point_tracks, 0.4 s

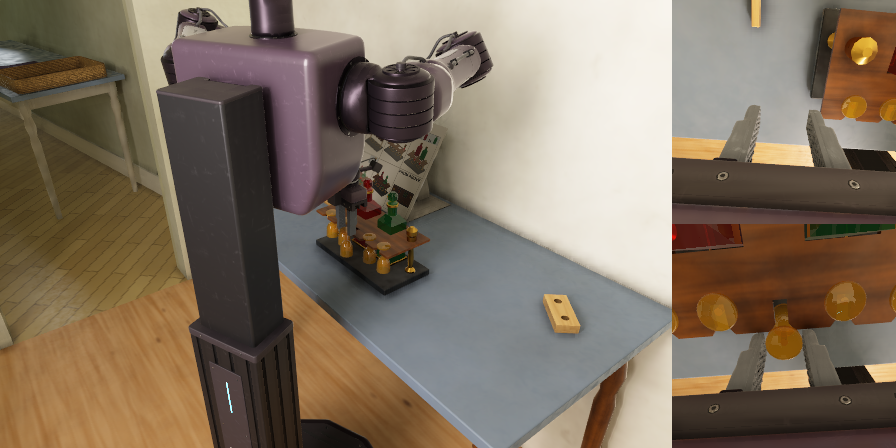R 26 8 1320, 3 87 49, 58 38 -72, 33. L -54 -151 1455, 3 87 49, 57 39 -72, 42. Base. Camera 780, -3 -87 -49
0: (344.7, 182.4, 1.262)
1: (339.3, 222.1, 1.339)
2: (351.8, 230.3, 1.301)
10: (313.4, 126.0, 1.397)
11: (321.6, 171.5, 1.433)
12: (309.4, 164.6, 1.478)
base: (0.000, 0.000, 0.000)

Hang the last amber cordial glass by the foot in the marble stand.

0: (355.4, 180.0, 1.279)
1: (347.7, 218.2, 1.361)
2: (363.9, 228.5, 1.313)
10: (313.5, 126.0, 1.397)
11: (321.7, 171.5, 1.433)
12: (309.5, 164.6, 1.478)
